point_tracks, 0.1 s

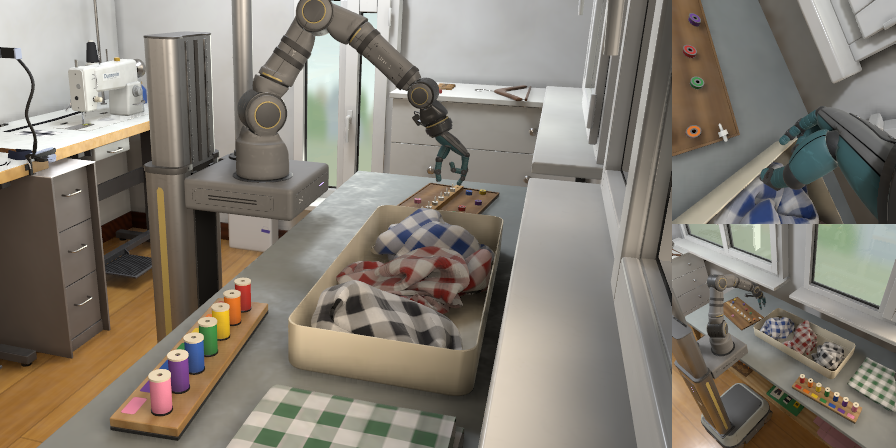R 274 -109 1670, -18 97 18, 98 17 6, 23, tips 13 14 105, 13 65 105, 5 36 63. Base. Camera 580, 2 -95 -32
0: (459.2, 128.8, 1.648)
1: (439.7, 176.4, 1.669)
2: (457.2, 179.7, 1.671)
3: (0.013, 0.014, 0.105)
4: (0.013, 0.065, 0.105)
5: (0.005, 0.036, 0.063)
base: (0.000, 0.000, 0.000)

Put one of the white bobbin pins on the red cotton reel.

0: (463.9, 134.4, 1.684)
1: (442.6, 179.9, 1.698)
2: (457.5, 184.0, 1.696)
3: (0.013, 0.021, 0.104)
4: (0.013, 0.058, 0.104)
5: (0.005, 0.036, 0.061)
